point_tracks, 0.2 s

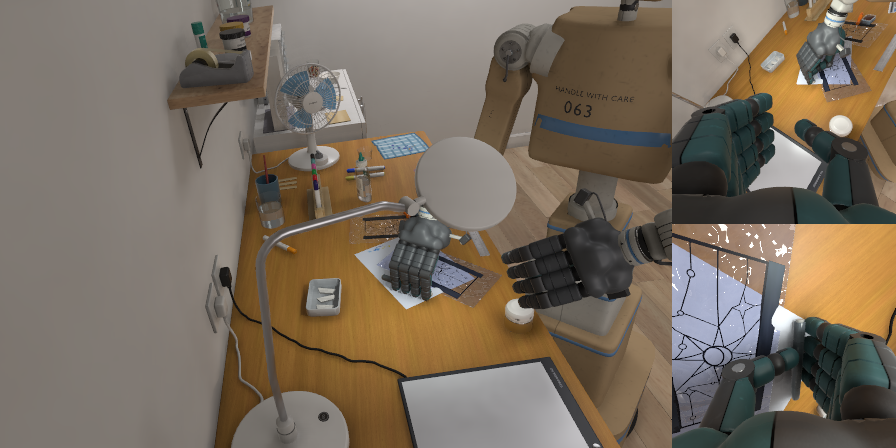R 217 155 1325, -13 97 22, -54 11 -83, 5, tips 0 7 167, 43 38 184, 14 38 184, -14 38 184, -43 38 184. L 364 96 937, -59 31 74, 74 -15 66, 30, tips 0 30 180, 43 -26 183, 14 -26 183, -14 -26 183, -43 -26 183. Camera 882, -11 -83 -54
0: (424.6, 238.0, 1.299)
1: (418.8, 280.5, 1.335)
2: (415.0, 282.5, 1.315)
3: (0.000, 0.007, 0.167)
4: (0.043, 0.038, 0.184)
5: (0.014, 0.038, 0.184)
6: (-0.014, 0.038, 0.184)
7: (-0.043, 0.038, 0.184)
10: (591.4, 257.2, 0.848)
11: (535.4, 271.2, 0.954)
12: (522.4, 277.0, 0.921)
13: (0.000, 0.030, 0.180)
14: (0.043, -0.026, 0.183)
15: (0.014, -0.026, 0.183)
16: (-0.014, -0.026, 0.183)
17: (-0.043, -0.026, 0.183)

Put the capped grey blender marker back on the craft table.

0: (424.7, 239.2, 1.301)
1: (418.5, 281.8, 1.335)
2: (415.4, 283.4, 1.319)
3: (0.000, 0.010, 0.166)
4: (0.043, 0.033, 0.183)
5: (0.014, 0.033, 0.183)
6: (-0.014, 0.033, 0.183)
7: (-0.043, 0.033, 0.183)
10: (591.3, 257.3, 0.848)
11: (535.3, 271.3, 0.954)
12: (522.4, 277.1, 0.921)
16: (-0.014, -0.027, 0.183)
17: (-0.043, -0.027, 0.183)
